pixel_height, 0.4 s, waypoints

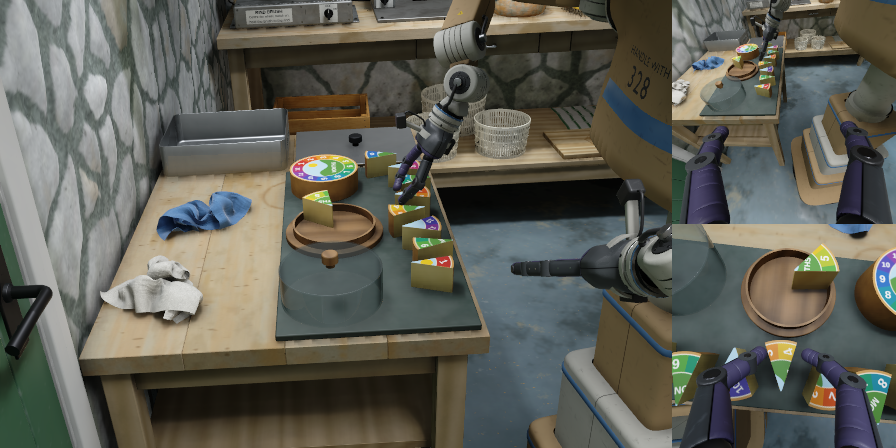R 99 607 1252, -50 86 -4, -10 -1 100, 40, tips 0 -28 146, 0 28 147. L 270 459 725, -10 51 85, 99 4 10, 126, tips 0 75 146, 0 -74 147. Base. Camera 707, -2 47 88, 100 4 0

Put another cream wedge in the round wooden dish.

R402191097500495498501i500500499 L580265248500500500500 B500500500
